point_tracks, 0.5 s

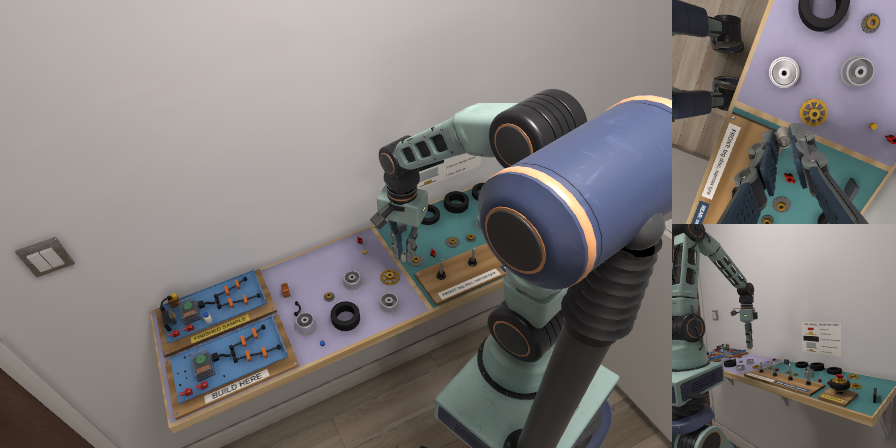R 162 65 1144, 12 71 69, -88 -25 41, 16. Base. Camera 1005, -11 -71 -70
0: (401.9, 214.0, 1.061)
1: (410.3, 252.5, 1.137)
2: (396.1, 248.4, 1.152)
base: (0.000, 0.000, 0.000)

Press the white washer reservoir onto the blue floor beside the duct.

0: (343.9, 244.6, 1.030)
1: (355.3, 279.7, 1.111)
2: (343.5, 280.2, 1.114)
